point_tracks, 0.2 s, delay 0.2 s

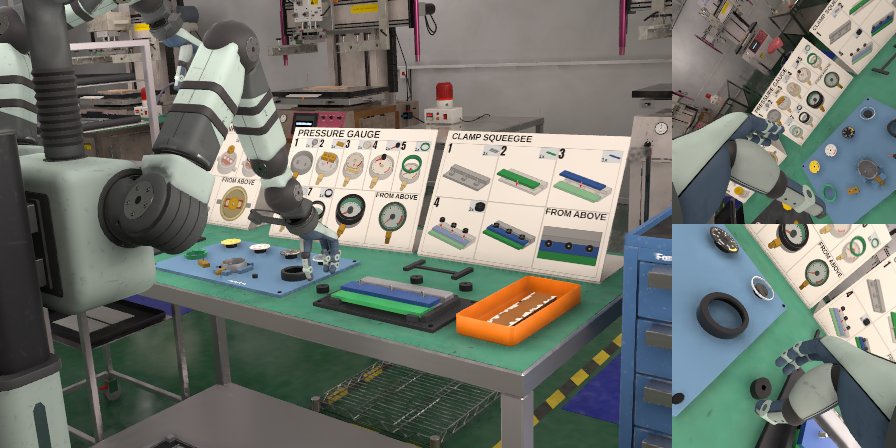R -32 94 1536, 6 97 23, 64 -22 74, 44, tips 12 11 104, 20 68 106, 5 68 106, -9 34 55. L -285 -288 1586, 6 97 24, -64 22 -74, 81, tips 13 10 103, 18 -89 104, 3 -89 105, -11 -90 102. Base. Camera 1298, -6 -97 -24
0: (314.5, 211.2, 1.508)
1: (308.0, 274.5, 1.512)
2: (329.1, 266.0, 1.560)
3: (0.012, 0.011, 0.104)
4: (0.020, 0.068, 0.106)
5: (0.005, 0.068, 0.106)
6: (-0.009, 0.034, 0.055)
10: (189.7, 22.0, 1.558)
11: (176.4, 84.6, 1.549)
12: (214.3, 80.4, 1.623)
13: (0.013, 0.010, 0.103)
14: (0.018, -0.089, 0.104)
15: (0.003, -0.089, 0.105)
16: (-0.011, -0.090, 0.102)
base: (0.000, 0.000, 0.000)

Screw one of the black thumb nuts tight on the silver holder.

0: (315.1, 215.8, 1.510)
1: (308.6, 279.0, 1.514)
2: (329.7, 270.2, 1.562)
4: (0.020, 0.067, 0.106)
5: (0.005, 0.067, 0.106)
10: (190.2, 21.9, 1.557)
11: (176.9, 84.5, 1.548)
12: (214.8, 80.3, 1.622)
